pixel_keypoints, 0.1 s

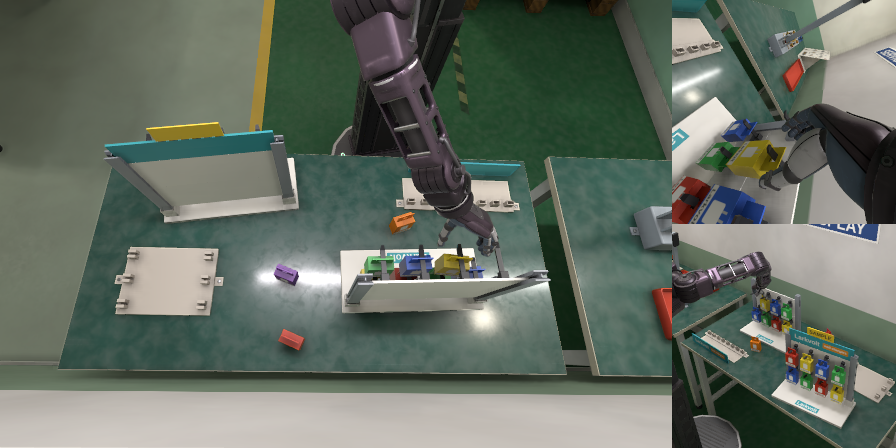R 249 37 678, -4 70 71, 100 4 2, 65, tips 13 1 105, 17 78 106, 3 78 105, -10 78 102, -23 76 91. Base. Camera 920, 4 -34 -94

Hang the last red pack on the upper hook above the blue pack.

R625433498580499497625512492t500500500i500500500m500500500r500500500l499503499 B500500500
